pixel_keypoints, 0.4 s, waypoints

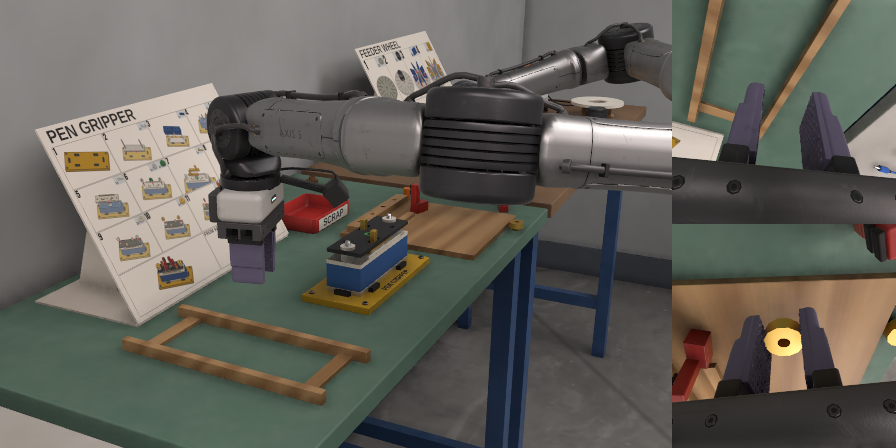R 247 -59 1632, 0 95 33, 94 11 -32, 25. L -98 51 1034, 1 95 32, -22 31 -92, 31. Base. Camera 518, 0 -95 -32

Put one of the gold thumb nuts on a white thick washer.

R615353458602450455621450462 L413418500410573499423551500 B500500500
